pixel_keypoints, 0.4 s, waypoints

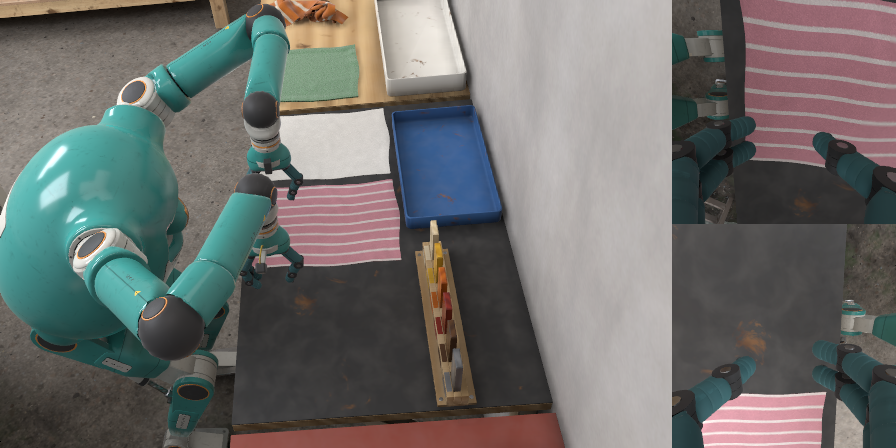R -124 105 1389, 6 67 74, -100 6 3, 47, tips 0 -32 145, 12 31 147, -12 31 147. L -132 -63 1539, 6 68 73, 100 -7 -2, 47, tips 0 33 146, 12 -31 147, -12 -31 147. Base. Camera 1201, -8 -67 -74

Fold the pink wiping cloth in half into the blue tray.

R428517501455575501419578501t500500500i500499500m500499500 L432394501456454501423457501t500500500i500499500m500499500 B535552498
